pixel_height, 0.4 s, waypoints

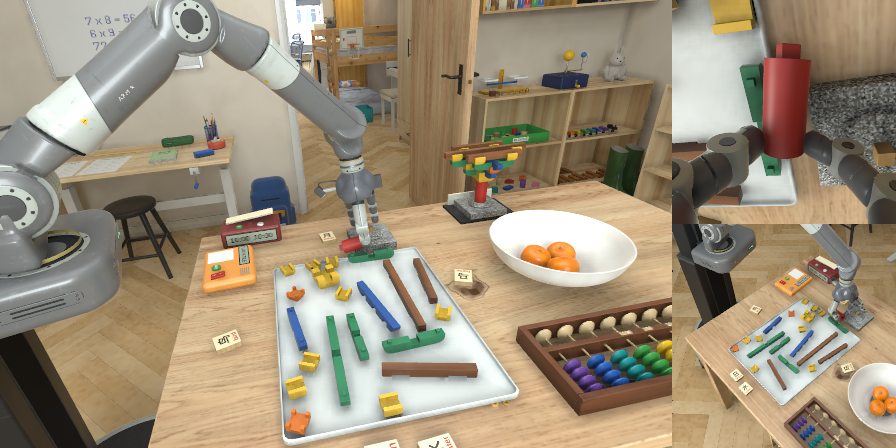R 41 487 891, 13 99 -10, 4 9 99, 26, tips 0 -26 176, 30 106 170, 0 24 178, -30 105 171. Base. Camera 552, -3 45 89, 100 7 0

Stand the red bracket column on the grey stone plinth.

R370234094508485518485t500513496i500491506m500482493r500491505 B500500500
